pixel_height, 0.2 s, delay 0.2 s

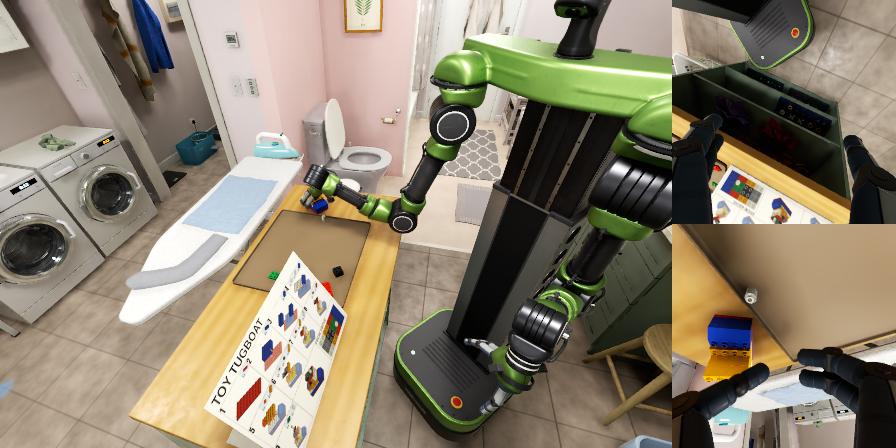R -154 768 1051, -41 87 28, -60 -3 -80, 27, tips 0 -23 129, 12 21 131, -12 22 131. L 299 775 325, -24 92 31, -6 31 -95, 126, tips 0 75 145, 12 -74 147, -12 -74 147. Base. Camera 880, -4 65 76, 100 6 0

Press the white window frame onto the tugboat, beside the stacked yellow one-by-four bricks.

R308207118466548558501t500501500i500500500m500499500 L478373105 B500500500
